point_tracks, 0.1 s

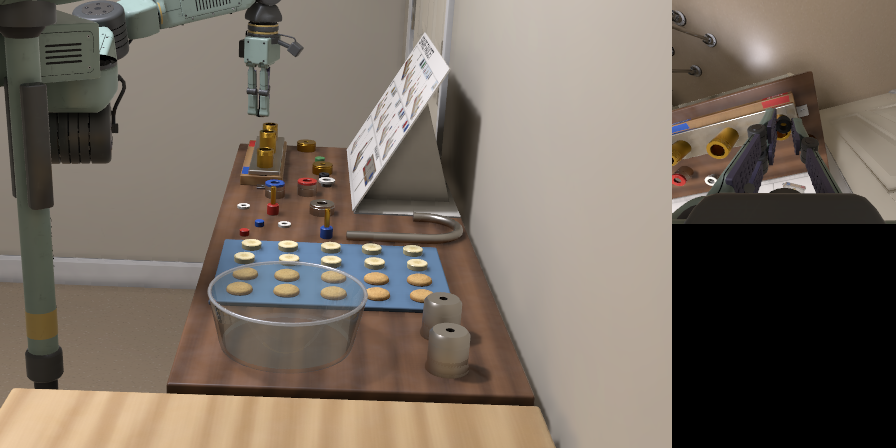R -158 -249 2085, -5 94 33, 26 -31 92, 18. Base. Camera 558, 5 -94 -33
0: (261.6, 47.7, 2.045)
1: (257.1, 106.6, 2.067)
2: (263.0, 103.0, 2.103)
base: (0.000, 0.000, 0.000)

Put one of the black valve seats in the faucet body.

0: (264.0, 48.0, 2.043)
1: (259.9, 106.7, 2.068)
2: (264.9, 103.6, 2.098)
